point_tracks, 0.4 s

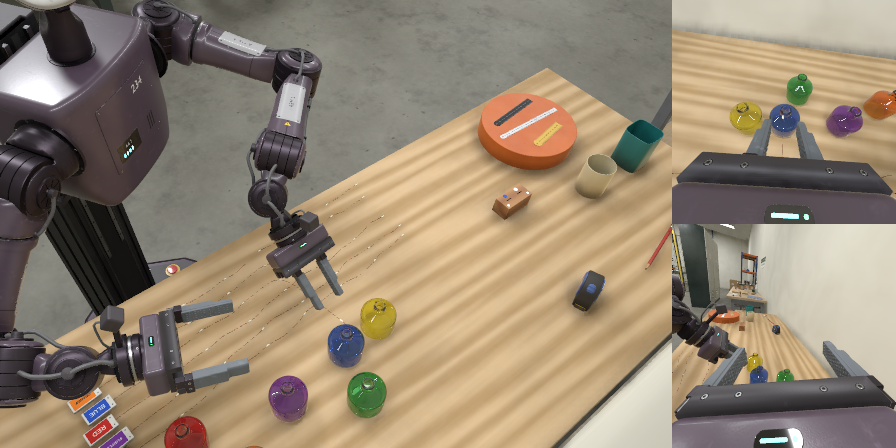R -147 158 809, 95 -18 26, 32 56 -77, 110. L -16 130 1036, 49 86 16, -75 51 -42, 36. Camera 1023, 2 -62 -79
0: (143.2, 354.8, 0.778)
1: (223.2, 303.7, 0.859)
2: (239.8, 368.9, 0.760)
10: (292.8, 238.5, 1.017)
11: (314.2, 303.6, 1.025)
12: (337.5, 286.4, 1.048)

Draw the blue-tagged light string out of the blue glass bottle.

0: (143.2, 354.9, 0.778)
1: (223.2, 303.7, 0.859)
2: (239.8, 368.9, 0.760)
10: (300.4, 253.3, 1.027)
11: (322.3, 317.1, 1.035)
12: (343.6, 301.0, 1.057)
